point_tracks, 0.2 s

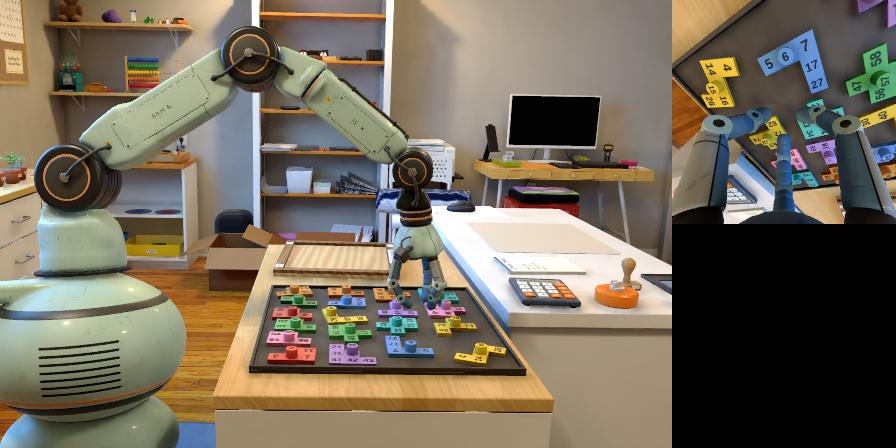R 162 144 1184, 9 97 22, -57 -13 81, 33, tips 0 -25 146, 21 12 147, -21 12 146. Base. Camera 1197, 2 -98 -21
0: (416.5, 237.5, 1.158)
1: (430.1, 301.7, 1.162)
2: (411.1, 295.3, 1.206)
3: (0.000, -0.025, 0.146)
4: (0.021, 0.012, 0.147)
5: (-0.021, 0.012, 0.146)
base: (0.000, 0.000, 0.000)

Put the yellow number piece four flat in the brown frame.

0: (444.1, 246.5, 1.136)
1: (457.8, 312.2, 1.138)
2: (438.8, 305.0, 1.184)
4: (0.021, 0.012, 0.146)
